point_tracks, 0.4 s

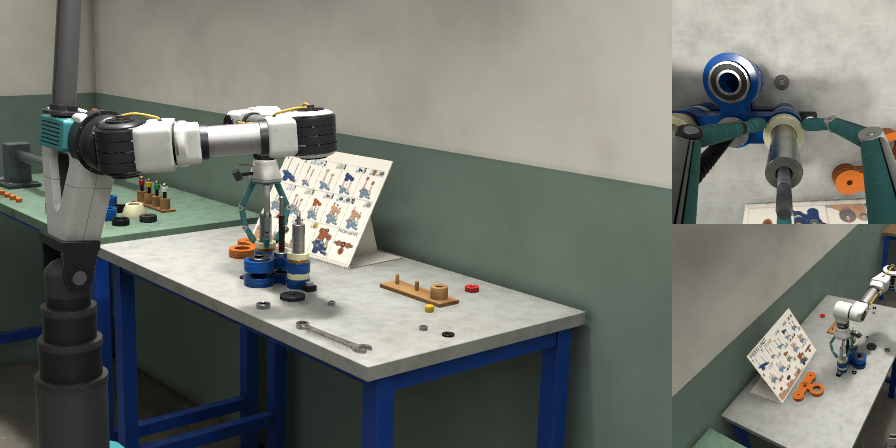R -174 39 2511, -1 98 21, -14 -21 97, 50, tips 0 -32 199, 27 16 199, -27 16 199. Base. Camera 644, 1 -98 -21
0: (264.3, 191.0, 2.486)
1: (265.5, 242.1, 2.477)
2: (263.5, 235.7, 2.545)
3: (0.000, -0.032, 0.199)
4: (0.027, 0.016, 0.199)
5: (-0.027, 0.016, 0.199)
base: (0.000, 0.000, 0.000)

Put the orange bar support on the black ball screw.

0: (263.5, 152.4, 2.486)
1: (265.2, 204.8, 2.460)
2: (262.2, 196.6, 2.563)
3: (0.000, -0.052, 0.200)
4: (0.045, 0.026, 0.199)
5: (-0.045, 0.026, 0.199)
